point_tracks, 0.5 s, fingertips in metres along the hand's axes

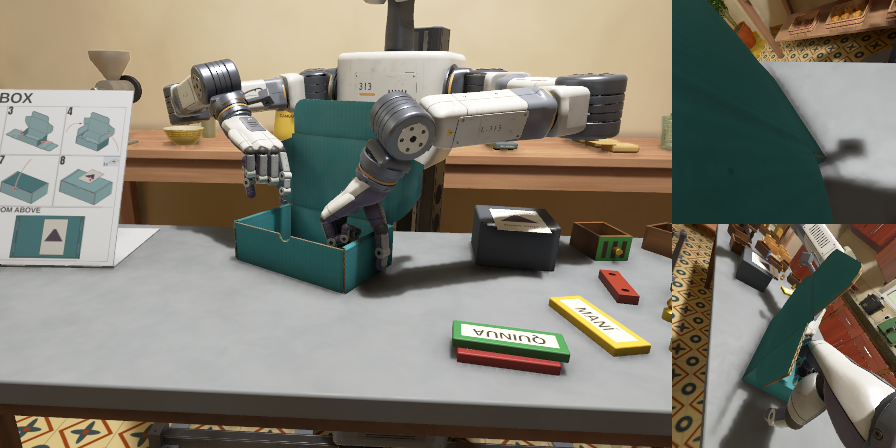R -123 -54 800, 1 97 24, 76 15 -63, 46, tips 15 4 124, 15 88 125, 7 43 72, -10 40 63, -22 39 56. L 38 56 702, 14 97 20, 80 1 -60, 30, tips 15 -11 125, 16 -69 123, 7 -43 71, -10 -41 63, -21 -39 57. Base. Camera 287, 1 -95 -31
0: (262.4, 123.5, 0.771)
1: (253.8, 190.9, 0.821)
2: (278.6, 194.7, 0.779)
3 thumb: (0.015, 0.004, 0.124)
4 index: (0.015, 0.088, 0.125)
5 middle: (0.007, 0.043, 0.072)
6 ring: (-0.010, 0.040, 0.063)
7 little: (-0.022, 0.039, 0.056)
10: (349.2, 183.0, 0.678)
11: (373.2, 260.1, 0.687)
12: (346.4, 258.3, 0.717)
13 thumb: (0.015, -0.011, 0.125)
14 index: (0.016, -0.069, 0.123)
15 middle: (0.007, -0.043, 0.071)
16 ring: (-0.010, -0.041, 0.063)
17 little: (-0.021, -0.039, 0.057)
base: (0.000, 0.000, 0.000)

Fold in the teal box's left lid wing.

0: (243.6, 114.9, 0.847)
1: (240.4, 180.6, 0.875)
2: (253.7, 176.7, 0.819)
5 middle: (0.007, 0.044, 0.074)
6 ring: (-0.010, 0.040, 0.065)
7 little: (-0.021, 0.039, 0.059)
10: (349.0, 190.5, 0.680)
11: (374.9, 267.0, 0.688)
12: (346.3, 265.1, 0.720)
13 thumb: (0.015, -0.013, 0.124)
14 index: (0.015, -0.079, 0.125)
15 middle: (0.007, -0.043, 0.072)
16 ring: (-0.010, -0.041, 0.064)
17 little: (-0.021, -0.039, 0.058)
